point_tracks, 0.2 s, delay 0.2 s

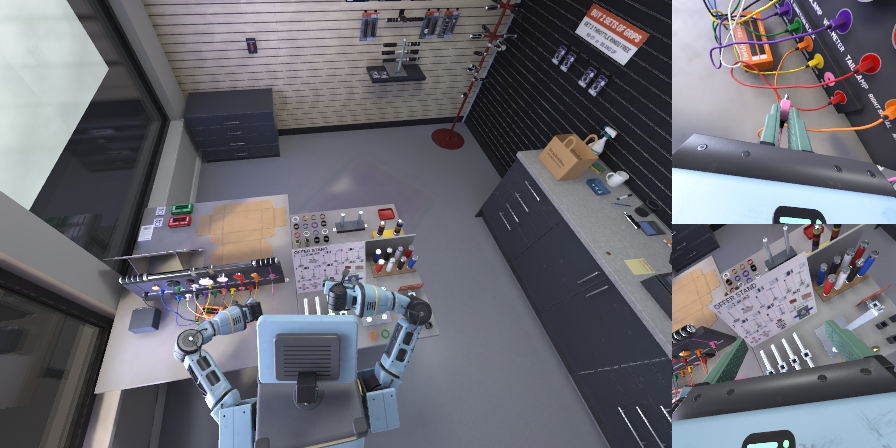R 18 252 1241, 6 -11 99, 99 14 -5, 108. L -501 449 1499, -56 18 81, 51 -70 50, 12. Base. Camera 1642, 3 -57 -82
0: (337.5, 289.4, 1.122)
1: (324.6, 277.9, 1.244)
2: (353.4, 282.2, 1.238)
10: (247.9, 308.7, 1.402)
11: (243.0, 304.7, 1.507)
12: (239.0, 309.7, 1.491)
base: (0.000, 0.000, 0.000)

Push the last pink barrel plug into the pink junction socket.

0: (337.4, 289.4, 1.123)
1: (324.6, 277.9, 1.245)
2: (353.4, 282.2, 1.239)
10: (230.9, 304.2, 1.411)
11: (235.2, 296.9, 1.529)
12: (231.4, 298.1, 1.525)
